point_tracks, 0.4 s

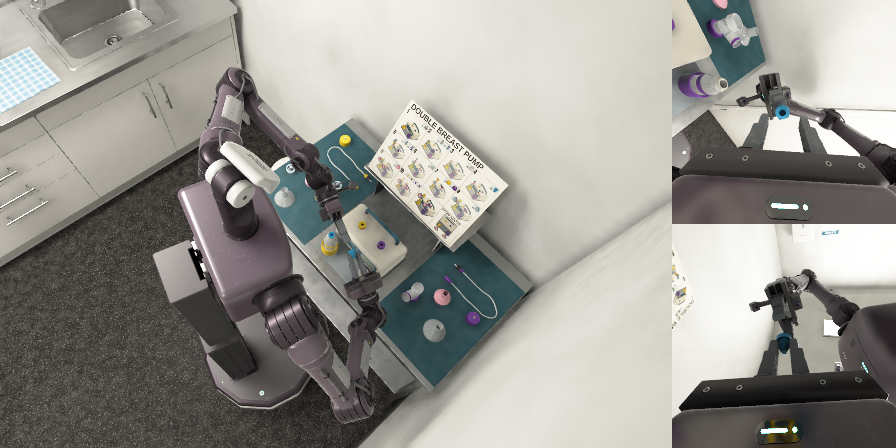R 56 103 1399, -32 -92 -21, -87 37 -32, 16. L 31 46 1395, 40 92 -3, 5 -5 -100, 43. Base. Camera 1553, 7 -44 -90
0: (364.9, 290.9, 1.424)
1: (358.0, 254.0, 1.404)
2: (348.1, 258.6, 1.393)
10: (329.7, 202.3, 1.399)
11: (345.8, 237.8, 1.364)
12: (344.4, 238.2, 1.427)
base: (0.000, 0.000, 0.000)

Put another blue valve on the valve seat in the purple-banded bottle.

0: (364.9, 290.9, 1.424)
1: (357.8, 254.1, 1.404)
2: (348.3, 258.6, 1.393)
10: (332.0, 207.5, 1.401)
11: (348.6, 242.8, 1.365)
12: (347.1, 243.1, 1.428)
